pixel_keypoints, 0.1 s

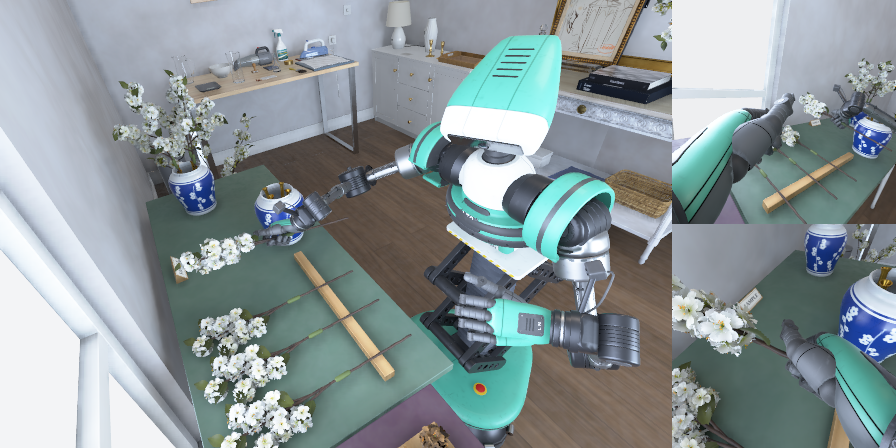R -191 90 1030, -35 92 21, -60 -39 70, 0, tips 54 100 77, 22 52 79, 5 49 63, -12 46 60, -29 48 64. L 261 151 670, -37 2 93, 92 12 36, 0, tips 64 -95 80, 22 -64 95, 5 -66 100, -12 -61 95, -30 -56 82. Base. Camera 1591, -9 -80 -60

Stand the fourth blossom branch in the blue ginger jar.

R455467489446528465441525464t501500500i500499498m500500498r500500499l500500500 L687636500t500499500i500500500m500500501r500500500l500500500 B500500500
